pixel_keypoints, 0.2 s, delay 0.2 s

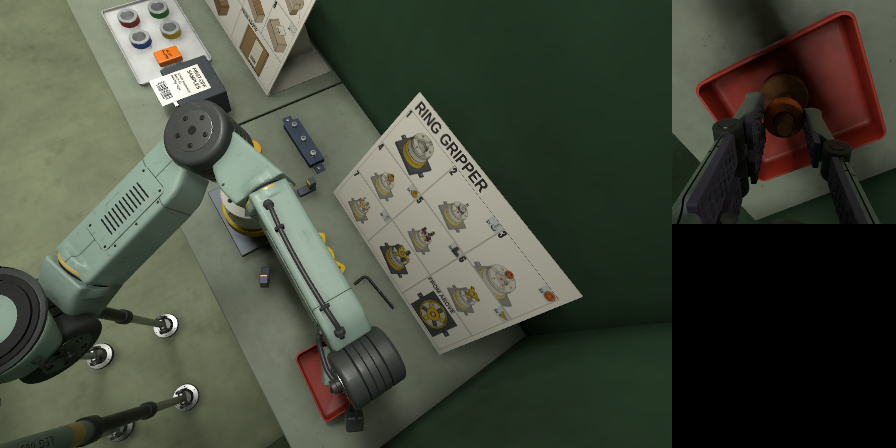R 9 249 638, -10 35 93, 99 0 11, 30. Base. Camera 760, 11 -35 -93

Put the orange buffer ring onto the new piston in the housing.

R503667443489673456501672450 B500500500
